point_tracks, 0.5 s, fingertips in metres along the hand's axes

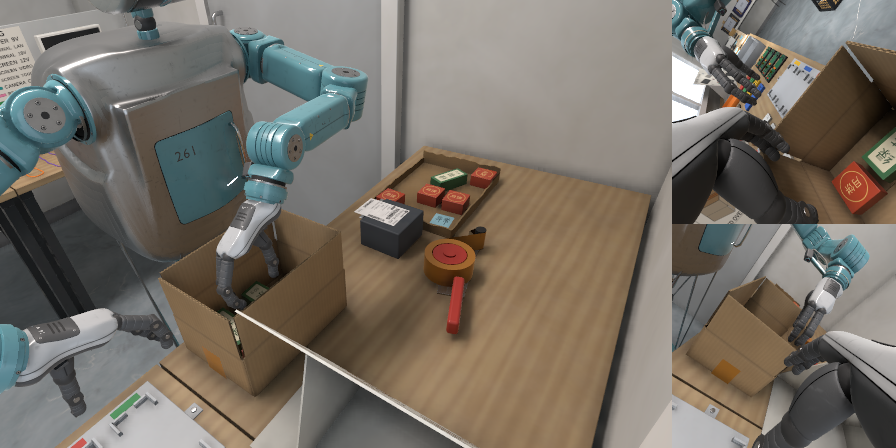R -275 186 534, 17 71 68, 66 -60 46, 96, tips 15 -12 123, 21 106 124, 4 106 125. L -129 96 668, 18 86 49, 60 -49 63, 65, tips 15 -7 125, 21 -86 126, 4 -87 125. Base. Camera 645, -6 -82 -57
0: (61.7, 316.1, 0.452)
1: (77.0, 405.1, 0.507)
2: (158.6, 336.2, 0.560)
3 thumb: (0.015, -0.012, 0.123)
4 index: (0.021, 0.106, 0.124)
5 middle: (0.004, 0.106, 0.125)
10: (231.3, 218.6, 0.610)
11: (272.4, 268.6, 0.695)
12: (233.8, 299.2, 0.641)
13 thumb: (0.015, -0.007, 0.125)
14 index: (0.021, -0.086, 0.126)
15 middle: (0.004, -0.087, 0.125)
base: (0.000, 0.000, 0.000)

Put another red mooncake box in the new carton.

0: (62.2, 316.2, 0.453)
1: (77.4, 405.1, 0.508)
2: (158.9, 336.3, 0.561)
3 thumb: (0.015, -0.013, 0.123)
10: (323.9, 176.5, 0.622)
11: (352.4, 227.3, 0.712)
12: (327.3, 257.2, 0.655)
14 index: (0.021, -0.087, 0.126)
